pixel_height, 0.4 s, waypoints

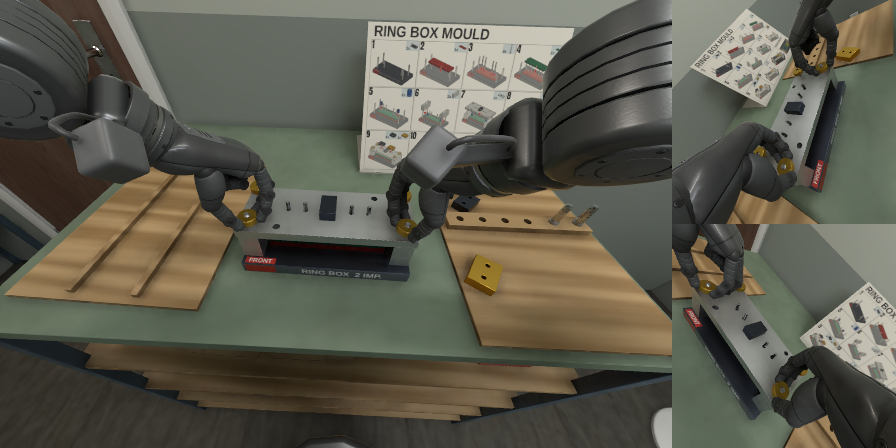R 105 240 226, -1 100 0, -33 0 94, 19, tips 15 30 124, 24 63 125, 7 65 125, -10 43 56, -22 42 51. L -119 240 238, 0 100 0, -71 0 -70, 17, tips 16 -32 124, 24 -62 125, 5 -66 125, -10 -43 56, -22 -42 51. Base. Head -4 30. Camera 336, 2 73 69, 100 -2 0

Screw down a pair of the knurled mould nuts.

R408224096500500500485t510535484i496480492m499483492r499500500l501499501 L246216096500502500485t492465483i497516494m500518492r500500500l500500500 B500500500 E501500
